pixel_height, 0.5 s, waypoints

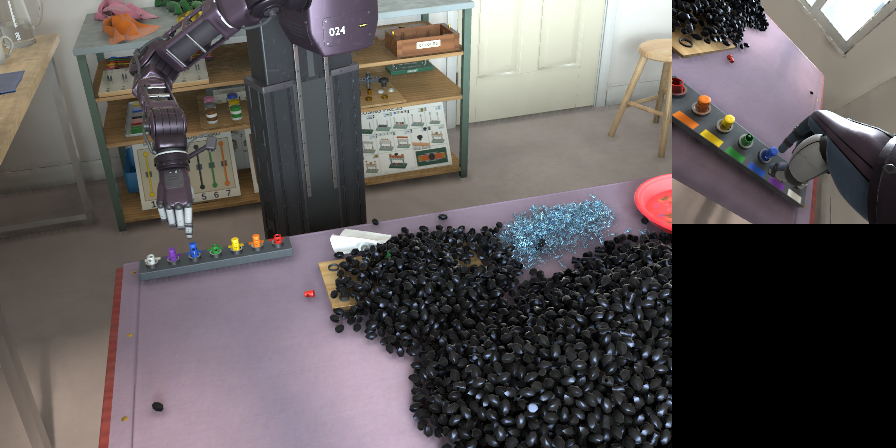R -321 658 1178, 0 100 0, 17 0 -98, 9, tips 13 24 105, 13 54 105, 6 37 62, -8 34 55, -18 33 50. Base. Camera 733, -3 49 87, 100 7 0

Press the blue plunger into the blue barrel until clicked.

R190235061499500500501t500500500i500500500m500500500r500500500l499500499 B500500500
